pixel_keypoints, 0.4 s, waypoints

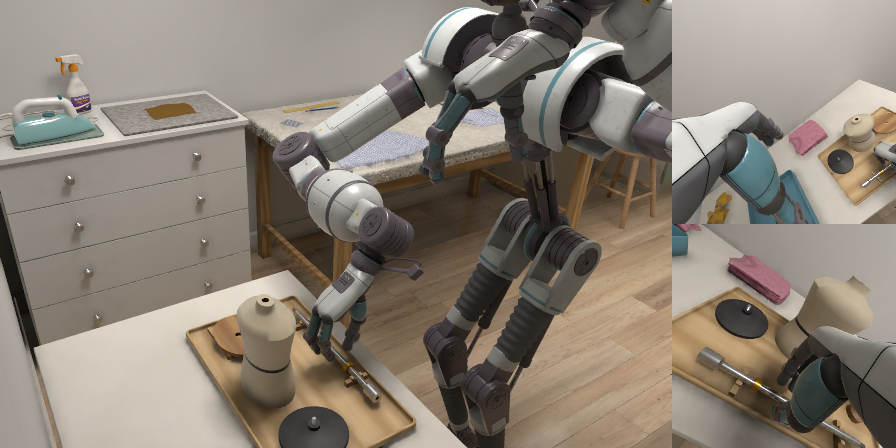R 4 247 1198, -4 88 47, -84 23 -49, 25, tips 21 35 153, 30 80 154, 6 81 154. L 188 -89 795, -3 88 48, 90 -18 39, 119, tips 21 14 152, 30 -130 154, 6 -130 154. Camera 833, 3 -88 -48

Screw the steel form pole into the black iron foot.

R503619507511685508489698505t500500500i500500500m500500500 L652265500
